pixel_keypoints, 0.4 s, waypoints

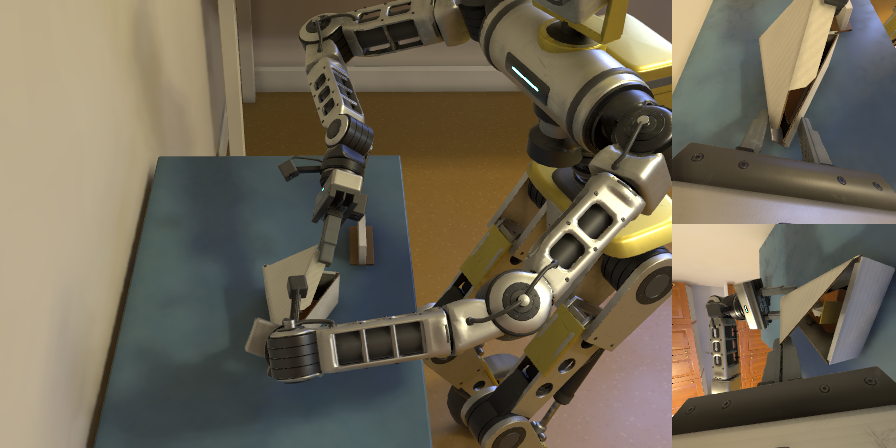R -16 49 1450, -18 90 -41, -26 35 90, 1. L -75 171 1414, -11 4 99, 94 34 9, 40. Base. Camera 1835, 0 -77 -63

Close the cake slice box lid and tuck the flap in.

R503443499490548504485551500 L453684500466682500431664500 B500500500
